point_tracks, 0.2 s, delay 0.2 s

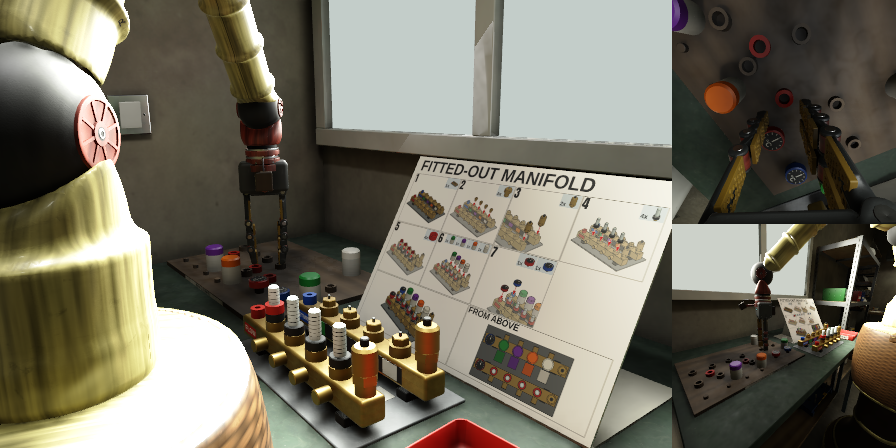R -134 56 1074, 3 98 21, 99 -6 13, 39. Base. Camera 1215, -3 -97 -22
0: (263.4, 190.9, 1.049)
1: (251.5, 252.3, 1.070)
2: (281.9, 250.4, 1.078)
base: (0.000, 0.000, 0.000)

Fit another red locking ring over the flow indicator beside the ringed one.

0: (264.2, 200.0, 1.064)
1: (252.4, 260.1, 1.087)
2: (282.4, 258.2, 1.095)
